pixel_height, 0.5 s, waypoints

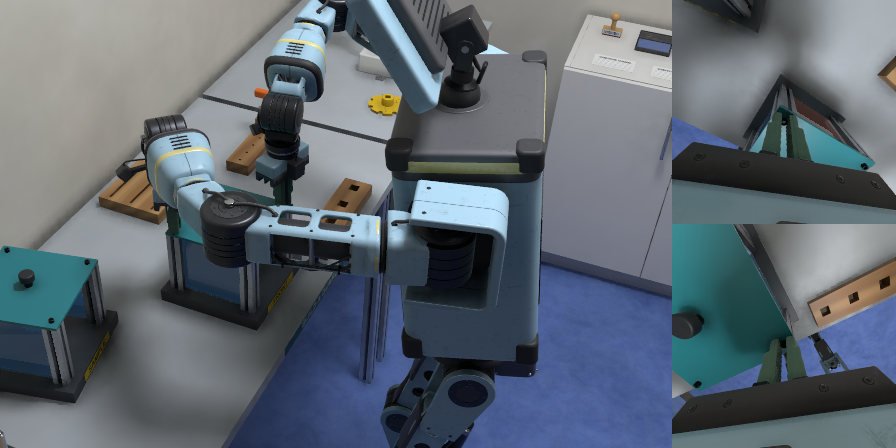R -71 1136 1511, 1 100 0, 60 -1 80, 9. L -280 1138 1425, 0 100 0, 4 0 100, 9. Base. Camera 1325, 2 62 78, 100 -3 0

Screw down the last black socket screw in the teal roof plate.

R282200187500601501515 L174224186500601500514 B500500500
